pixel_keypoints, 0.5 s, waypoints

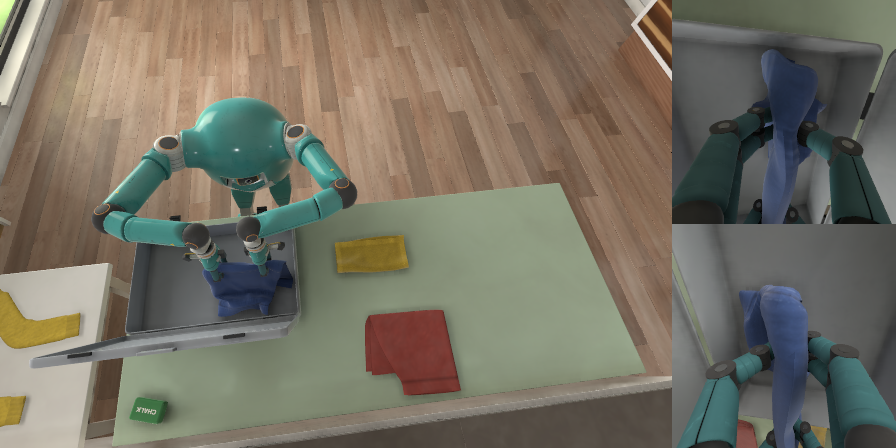R -388 162 1145, 2 55 83, -13 -83 55, 4, tips 0 -11 143, 12 10 145, -12 10 145. L -239 146 1152, 3 56 83, 13 82 -56, 4, tips 0 12 143, 12 -9 145, -12 -10 145. Base. Camera 1269, 0 -42 -91

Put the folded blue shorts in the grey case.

R382521594392545592393540586t500522488i500483492m500482492 L426513593433539592433535585t500478488i500516492m500518491
